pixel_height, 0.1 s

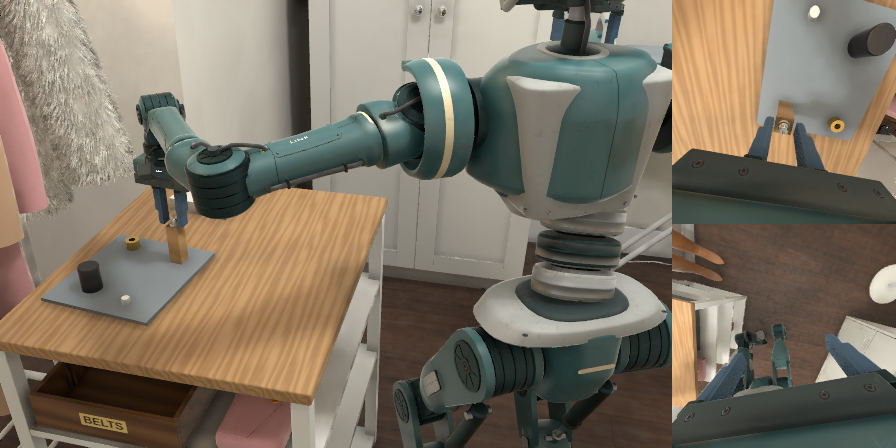R 498 348 1346, 0 100 0, 97 0 24, 110. L -307 597 1087, 0 100 0, -94 0 35, 29. Base. Camera 700, 0 49 87, 100 0 0

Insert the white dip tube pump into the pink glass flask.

R581046352 L172216104500500500471 B500500500
